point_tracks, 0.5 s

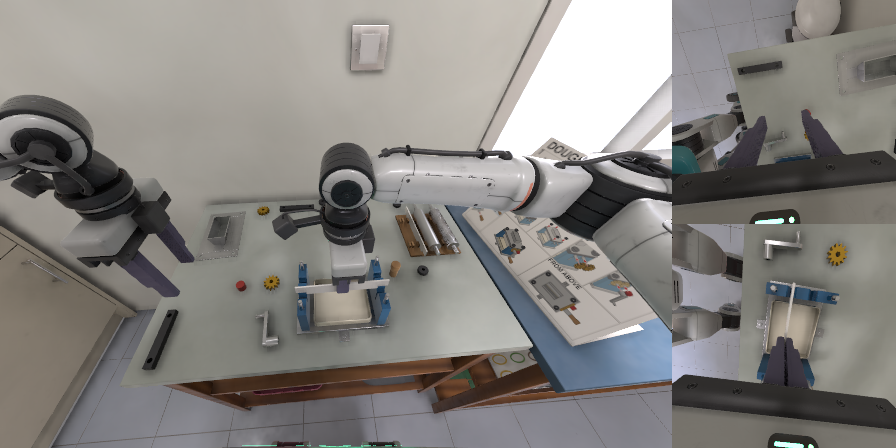R 13 123 451, 0 69 72, -9 -72 69, 2. L -291 90 411, 0 70 72, -7 -72 69, 60. Base. Head 0 46. Camera 535, 0 -70 -72
0: (342.7, 247.4, 0.365)
1: (342.0, 289.0, 0.444)
2: (340.9, 279.2, 0.459)
10: (134.7, 227.6, 0.325)
11: (185.2, 254.5, 0.439)
12: (166.8, 292.5, 0.383)
base: (0.000, 0.000, 0.000)
head: (-0.001, 0.800)

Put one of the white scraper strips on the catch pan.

0: (343.8, 258.6, 0.368)
1: (342.0, 292.5, 0.456)
2: (341.1, 283.2, 0.468)
head: (-0.003, 0.800)
